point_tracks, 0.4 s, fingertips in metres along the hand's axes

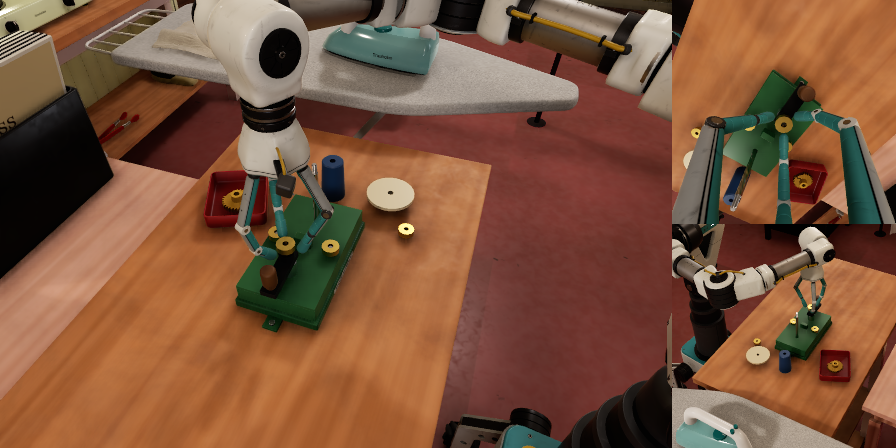R -72 27 669, 1 71 70, -97 -17 19, 34, tips 0 -23 199, 21 12 200, -20 11 200. Camera 598, -1 -71 -70
0: (276.1, 175.7, 0.585)
1: (302.5, 245.3, 0.664)
2: (266.4, 238.4, 0.674)
3 thumb: (0.000, -0.023, 0.199)
4 index: (0.021, 0.012, 0.200)
5 middle: (-0.020, 0.011, 0.200)

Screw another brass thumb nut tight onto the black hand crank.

0: (276.7, 177.5, 0.587)
1: (301.0, 246.1, 0.667)
2: (268.8, 240.3, 0.675)
3 thumb: (0.000, -0.018, 0.199)
4 index: (0.016, 0.009, 0.200)
5 middle: (-0.015, 0.009, 0.200)
